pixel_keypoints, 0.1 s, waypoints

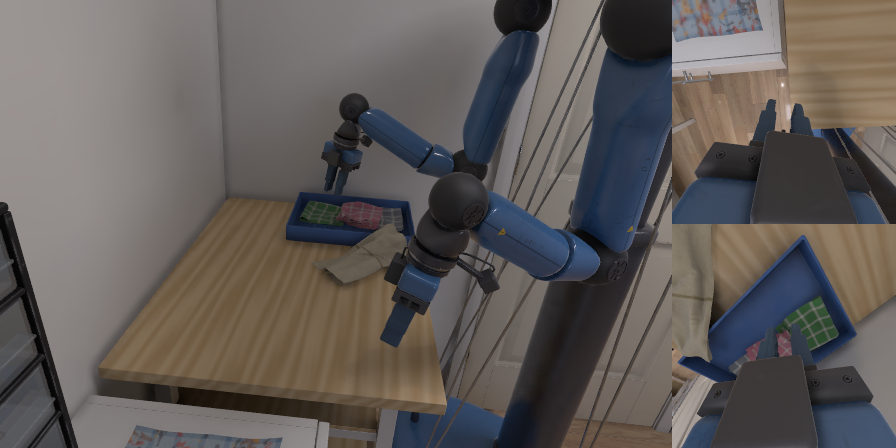R -6 -97 1210, -23 86 46, -81 -43 40, 22. L 88 160 668, -32 85 42, 32 -32 89, 24. Base. Camera 583, 6 -90 -44

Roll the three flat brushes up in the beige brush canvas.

R506384497502450497490441496 L588560500560645500554668500 B500500500
